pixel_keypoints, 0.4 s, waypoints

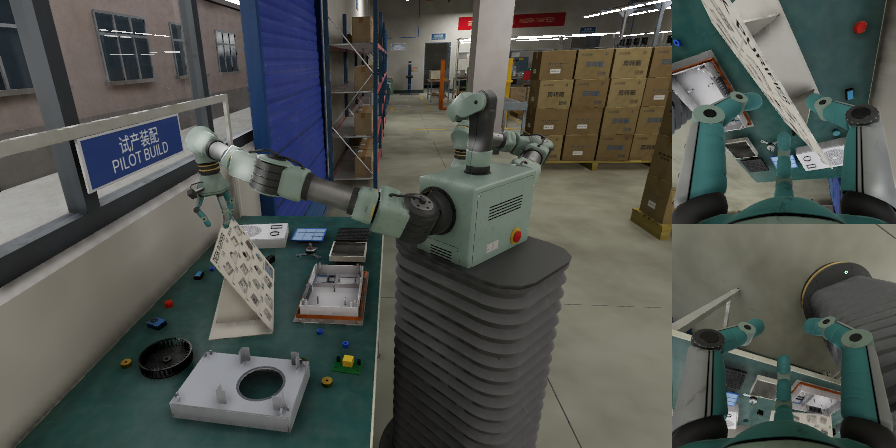R 470 -104 1590, 3 93 37, -24 36 -90, 52, tips 0 -34 147, 30 17 147, -30 17 147. L -349 -10 1263, 10 92 37, -99 14 -8, 58, tips 0 37 147, 32 -18 147, -32 -18 147. Base. Camera 1545, -3 -93 -36

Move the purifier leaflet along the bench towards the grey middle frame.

R624412500621452503622463497t500500500i500501501m500501501 L376438501371498501399492502t500500500i500500500m499499500 B500500500
